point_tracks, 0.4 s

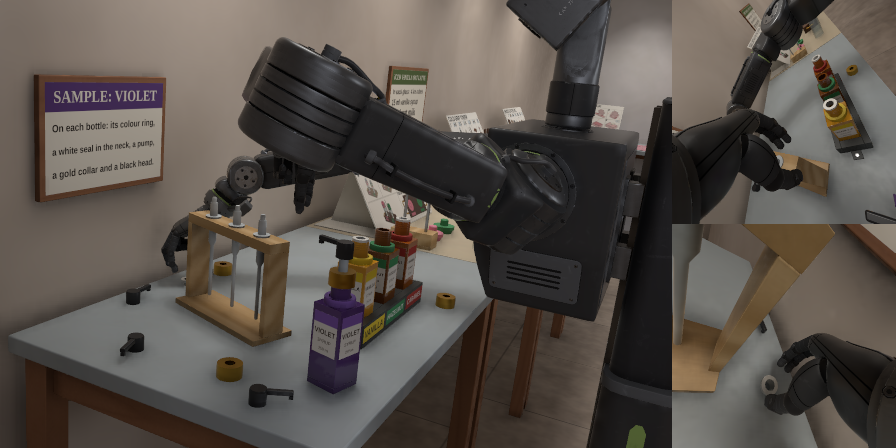R -277 78 1289, -9 97 24, -97 -3 -26, 39, tips 13 13 104, 20 65 106, 5 65 105, -8 34 56, -17 33 50. L -52 -33 1014, -9 97 24, -1 24 -97, 37, tips 12 -15 104, 20 -64 106, 6 -64 105, -9 -34 55, -18 -33 50. Base. Camera 1249, 9 -97 -24
0: (190.4, 202.6, 1.260)
1: (203.7, 264.8, 1.297)
2: (171.7, 264.4, 1.282)
3: (0.013, 0.013, 0.104)
4: (0.020, 0.065, 0.106)
5: (0.005, 0.065, 0.105)
6: (-0.008, 0.034, 0.056)
7: (-0.017, 0.033, 0.050)
10: (306.9, 119.8, 0.986)
11: (298.8, 205.1, 0.987)
12: (301.2, 197.2, 1.042)
13: (0.012, -0.015, 0.104)
14: (0.020, -0.064, 0.106)
15: (0.006, -0.064, 0.105)
16: (-0.009, -0.034, 0.055)
17: (-0.018, -0.033, 0.050)
base: (0.000, 0.000, 0.000)

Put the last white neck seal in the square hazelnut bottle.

0: (191.2, 202.3, 1.262)
1: (204.4, 264.5, 1.299)
2: (172.5, 264.1, 1.284)
4: (0.020, 0.064, 0.105)
7: (-0.018, 0.033, 0.051)
10: (307.0, 119.5, 0.987)
11: (299.0, 204.7, 0.988)
12: (301.3, 196.8, 1.043)
13: (0.013, -0.014, 0.104)
17: (-0.017, -0.033, 0.050)
